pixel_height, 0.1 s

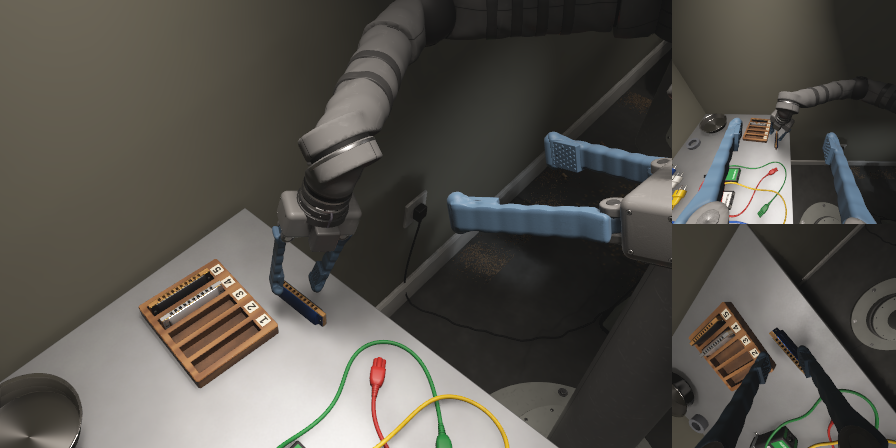R -62 744 543, -25 97 -4, 93 25 25, 42. L 149 390 388, -65 44 62, 73 13 67, 124. Camera 805, -1 75 66, 100 1 0

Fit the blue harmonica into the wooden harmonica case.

R295280060517484501488 L513180415500500500500
